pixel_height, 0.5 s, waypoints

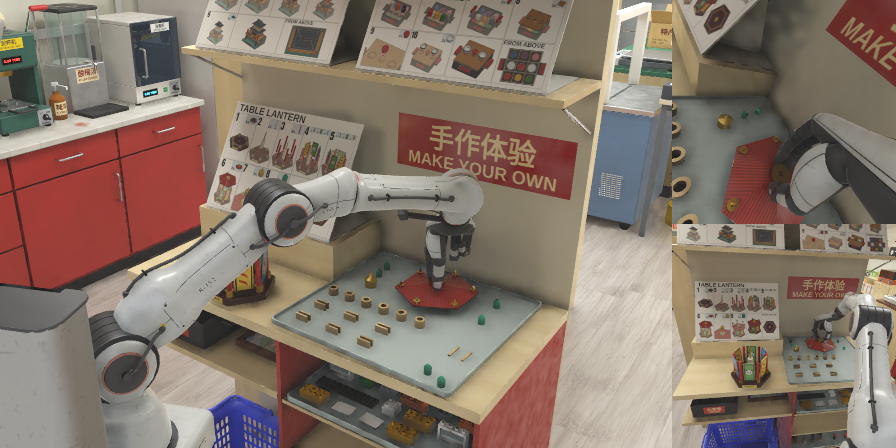R 234 770 1486, -1 100 0, 6 0 100, 30, tips 22 38 177, 33 88 178, 9 90 178, -14 57 89, -30 57 80. Base. Camera 831, 0 39 92, 100 0 0

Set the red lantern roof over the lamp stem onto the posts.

R436268079500500500484t501518496i499491498m500490497r499502492l500502494 B500500500
